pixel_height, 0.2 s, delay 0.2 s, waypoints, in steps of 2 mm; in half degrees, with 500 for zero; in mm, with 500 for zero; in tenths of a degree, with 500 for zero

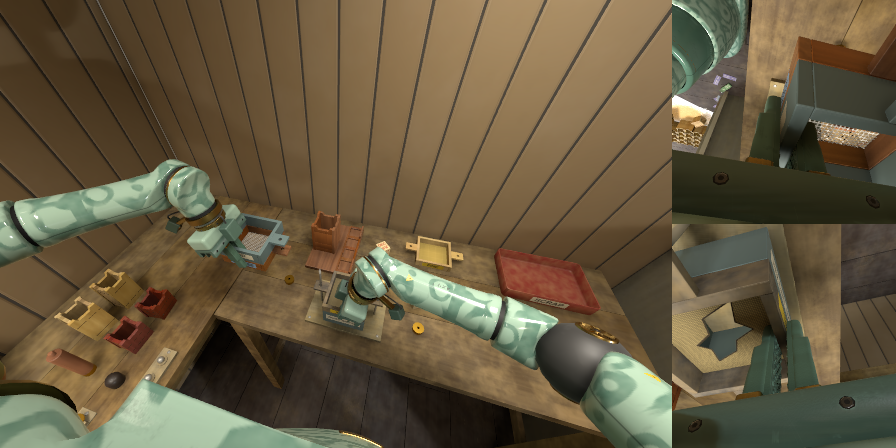R 18 595 289, -29 95 9, -27 1 -96, 7. L -214 468 351, 30 95 -9, 28 0 96, 8. Base. Camera 1535, 0 71 71, 100 0 0

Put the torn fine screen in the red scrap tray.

R343302490500500500493 L242259533500500500493 B500501500
